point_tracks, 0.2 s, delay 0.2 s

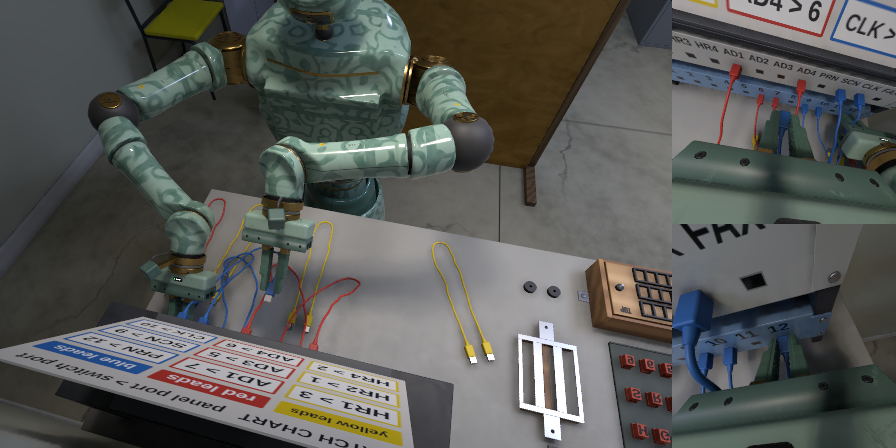R -308 206 767, -16 98 12, -97 -18 16, 14. L -112 105 681, -16 97 18, -97 -18 15, 14. Base. Camera 805, -2 -57 -82
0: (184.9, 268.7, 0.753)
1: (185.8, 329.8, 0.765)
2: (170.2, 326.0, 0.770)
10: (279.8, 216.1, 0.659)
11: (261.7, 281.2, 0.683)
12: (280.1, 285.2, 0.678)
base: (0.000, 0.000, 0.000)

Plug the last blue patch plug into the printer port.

0: (185.4, 268.6, 0.753)
1: (189.3, 330.4, 0.763)
2: (167.8, 325.1, 0.771)
10: (279.9, 215.8, 0.659)
11: (265.5, 281.7, 0.682)
12: (276.4, 284.1, 0.679)
base: (0.000, 0.000, -0.001)
